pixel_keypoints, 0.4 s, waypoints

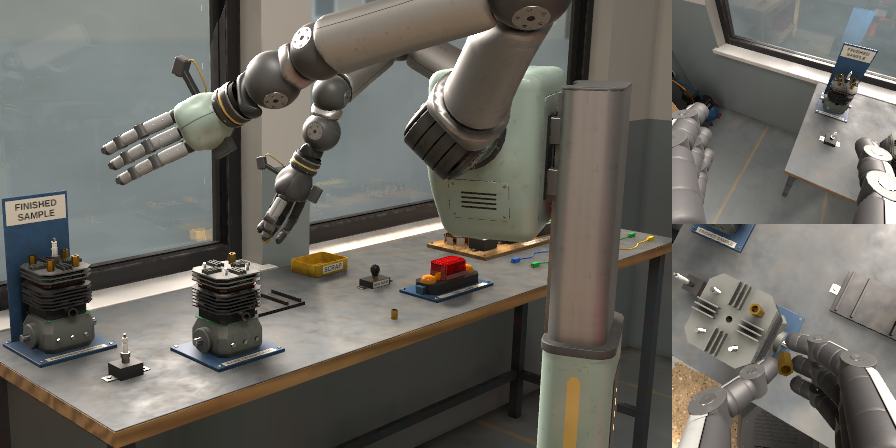R -136 16 1867, -46 85 24, 25 -13 96, 10, tips 0 -13 144, 23 11 146, 0 14 147, -23 12 146. L -265 -100 1313, -78 39 48, 44 -19 88, 126, tips 0 76 145, 23 -74 147, 0 -74 147, -23 -74 147. Base. Camera 661, 1 -98 -22

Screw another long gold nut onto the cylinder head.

R422420468410508469408504464t500503500i500500500m500496499r500500500 L376341500347387500285406500 B500500500
